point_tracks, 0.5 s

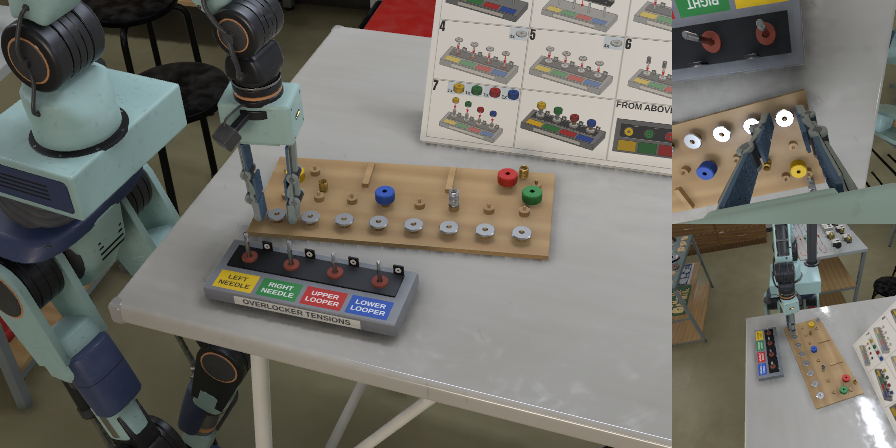R -83 -26 1365, 8 77 63, -97 -8 22, 35. Base. Camera 870, -8 -77 -63
0: (263.9, 132.1, 1.289)
1: (294.2, 205.6, 1.359)
2: (255.8, 202.7, 1.371)
base: (0.000, 0.000, 0.000)

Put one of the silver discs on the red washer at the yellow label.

0: (263.7, 131.7, 1.289)
1: (289.1, 204.9, 1.360)
2: (260.5, 202.7, 1.369)
